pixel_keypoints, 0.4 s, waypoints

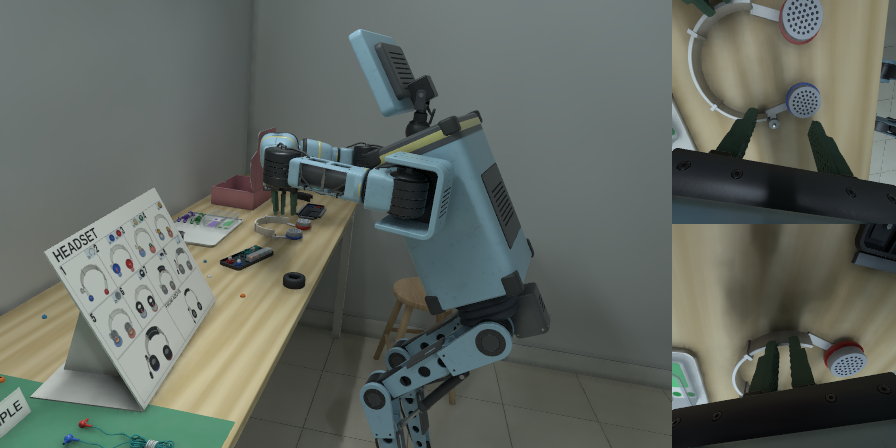R -204 -45 1875, -2 100 9, 97 0 26, 14. L -169 -47 1719, 0 94 35, 86 18 -48, 60. Base. Camera 586, 10 -95 -30

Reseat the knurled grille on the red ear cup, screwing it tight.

R444421494439471502447472491 L438424499452475513427477488 B500500500
